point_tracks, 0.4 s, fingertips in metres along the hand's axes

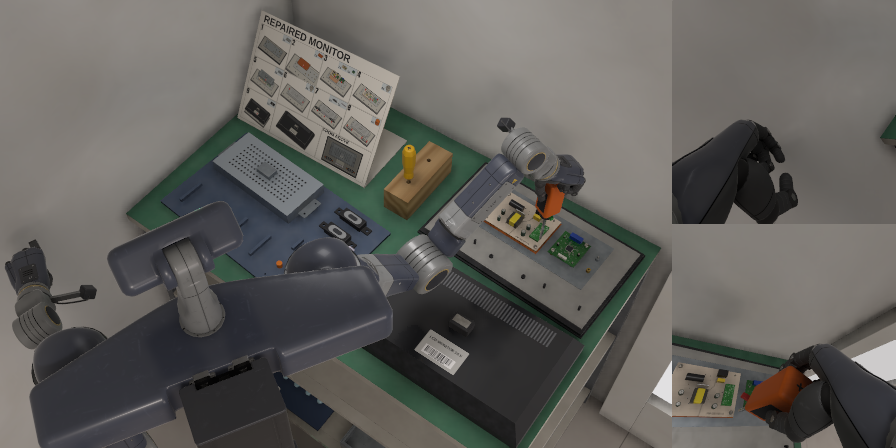R 458 -68 1759, 5 59 81, 90 -38 22, 36, tips 16 20 124, 24 70 126, 7 70 125, -10 43 56, -22 42 51. L -611 88 1744, -18 6 98, 34 94 1, 6, tips 17 -32 107, 18 -62 108, 6 -43 74, -10 -40 66, -21 -39 59. Base. Camera 1643, -5 -59 -81
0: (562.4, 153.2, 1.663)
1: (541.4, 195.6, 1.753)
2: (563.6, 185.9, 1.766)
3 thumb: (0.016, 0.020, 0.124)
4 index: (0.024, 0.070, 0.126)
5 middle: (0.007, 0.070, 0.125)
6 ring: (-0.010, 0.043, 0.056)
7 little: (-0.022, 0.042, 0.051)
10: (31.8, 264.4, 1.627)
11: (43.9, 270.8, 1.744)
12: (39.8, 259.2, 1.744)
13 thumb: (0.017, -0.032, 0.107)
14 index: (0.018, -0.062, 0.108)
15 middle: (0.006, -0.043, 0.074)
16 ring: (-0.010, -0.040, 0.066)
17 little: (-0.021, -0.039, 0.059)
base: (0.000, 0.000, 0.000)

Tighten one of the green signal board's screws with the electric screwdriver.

0: (577.6, 155.6, 1.651)
1: (557.3, 195.1, 1.746)
2: (576.0, 191.6, 1.750)
3 thumb: (0.019, 0.060, 0.109)
4 index: (0.022, 0.050, 0.119)
5 middle: (0.006, 0.051, 0.117)
6 ring: (-0.010, 0.043, 0.057)
7 little: (-0.022, 0.042, 0.052)
10: (31.7, 264.5, 1.627)
11: (43.9, 270.9, 1.745)
12: (39.7, 259.3, 1.744)
